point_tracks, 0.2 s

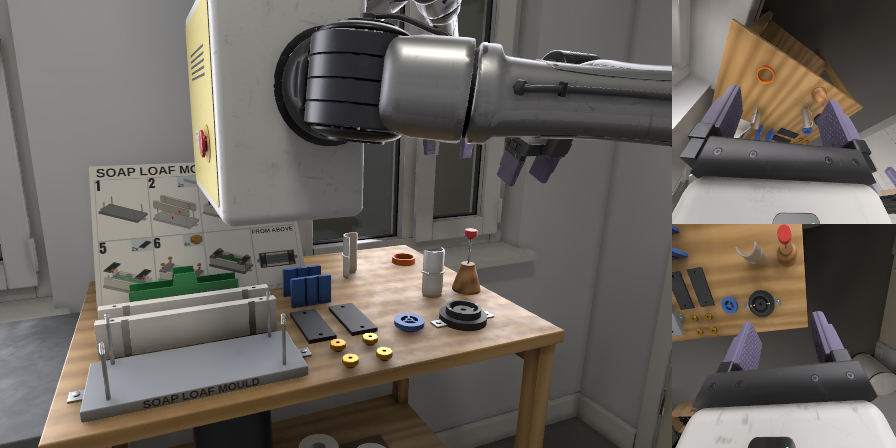R 328 -88 822, -16 79 59, 92 -10 38, 64. L 276 -181 1171, 0 97 24, 68 18 -71, 94. Base. Camera 387, 0 -97 -24
0: (552.7, 108.3, 0.751)
1: (504.2, 174.0, 0.806)
2: (540.9, 171.1, 0.838)
10: (449.0, 100.4, 1.142)
11: (466.1, 151.9, 1.131)
12: (427.3, 148.7, 1.212)
base: (0.000, 0.000, 0.000)

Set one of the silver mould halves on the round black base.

0: (525.5, 129.6, 0.774)
1: (477.3, 189.5, 0.833)
2: (513.6, 186.3, 0.866)
10: (448.9, 101.1, 1.142)
11: (466.1, 152.6, 1.131)
12: (427.2, 149.3, 1.212)
